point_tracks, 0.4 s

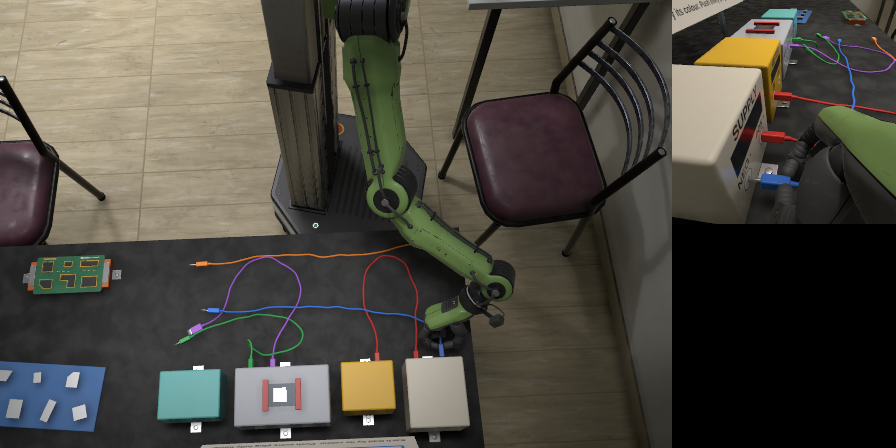R 231 276 1440, 3 81 58, -99 -6 13, 1, tips 16 35 106, 19 56 109, 6 46 62, -10 44 55. Base. Camera 1471, -2 -37 -93
0: (442.6, 307.6, 1.370)
1: (443.9, 347.8, 1.439)
2: (434.3, 347.0, 1.442)
3: (0.016, 0.035, 0.106)
4: (0.019, 0.056, 0.109)
5: (0.006, 0.046, 0.062)
6: (-0.010, 0.044, 0.055)
base: (0.000, 0.000, 0.000)

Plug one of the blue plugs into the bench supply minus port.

0: (443.0, 311.8, 1.367)
1: (444.4, 352.0, 1.435)
2: (435.2, 351.2, 1.438)
3: (0.019, 0.050, 0.098)
4: (0.021, 0.041, 0.099)
5: (0.007, 0.046, 0.062)
6: (-0.010, 0.044, 0.056)
